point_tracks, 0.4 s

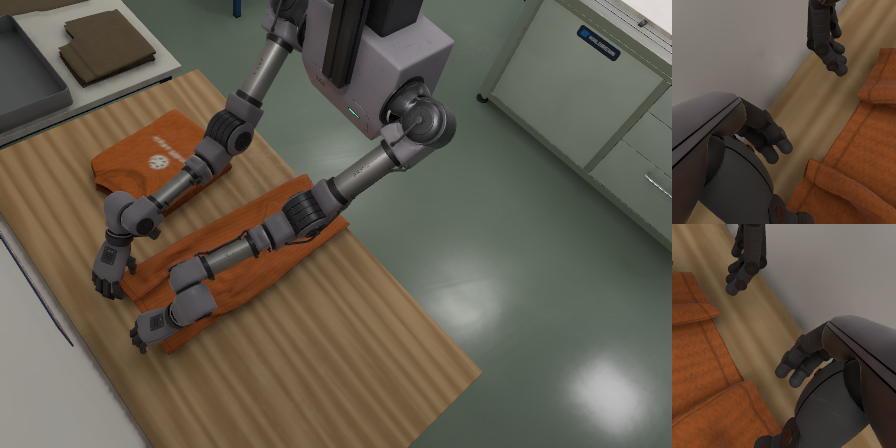R -549 154 1366, -10 52 85, -32 79 -52, 56, tips 14 11 124, 24 82 125, 5 82 126, -14 83 121, -35 82 110. L -443 267 1312, -15 48 86, 97 -9 22, 56, tips 15 -11 124, 24 -82 125, 5 -82 125, -14 -83 122, -36 -83 109. Base. Camera 1362, 16 -53 -84
0: (112.5, 260.8, 1.265)
1: (132.0, 269.7, 1.386)
2: (116.6, 294.4, 1.347)
3: (0.014, 0.011, 0.124)
4: (0.024, 0.082, 0.125)
5: (0.005, 0.082, 0.126)
6: (-0.014, 0.083, 0.121)
7: (-0.035, 0.082, 0.110)
10: (150.8, 313.8, 1.208)
11: (173.8, 327.5, 1.320)
12: (142.2, 331.8, 1.303)
13: (0.015, -0.011, 0.124)
14: (0.024, -0.082, 0.125)
15: (0.005, -0.082, 0.125)
16: (-0.014, -0.083, 0.122)
17: (-0.036, -0.083, 0.109)
base: (0.000, 0.000, 0.000)

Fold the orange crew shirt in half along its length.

0: (113.4, 263.3, 1.275)
1: (132.8, 271.9, 1.397)
2: (117.5, 296.6, 1.357)
3: (0.015, 0.012, 0.124)
5: (0.005, 0.083, 0.125)
6: (-0.014, 0.082, 0.121)
7: (-0.035, 0.083, 0.110)
10: (151.5, 316.1, 1.219)
11: (174.3, 329.5, 1.332)
12: (142.9, 333.7, 1.315)
15: (0.005, -0.081, 0.125)
17: (-0.035, -0.083, 0.109)
